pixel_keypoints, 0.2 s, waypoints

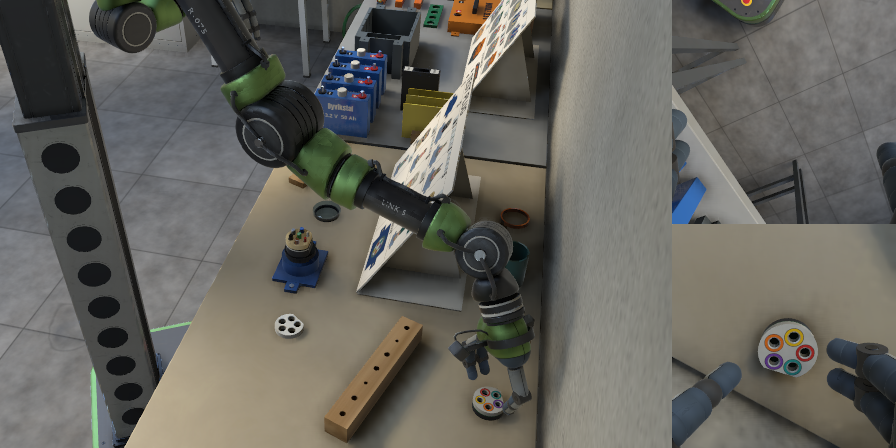R 240 248 1111, 1 77 64, -44 -57 69, 59, tips 0 -39 145, 12 38 146, -12 37 146. L -251 -481 1782, 0 77 64, -72 -44 53, 126, tips 0 75 145, 12 -74 147, -12 -74 147. Base. Camera 1802, 0 -77 -64

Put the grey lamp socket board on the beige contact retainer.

R664675515670783512637724514t500500500i500500500m500500500 L392138500 B500500500
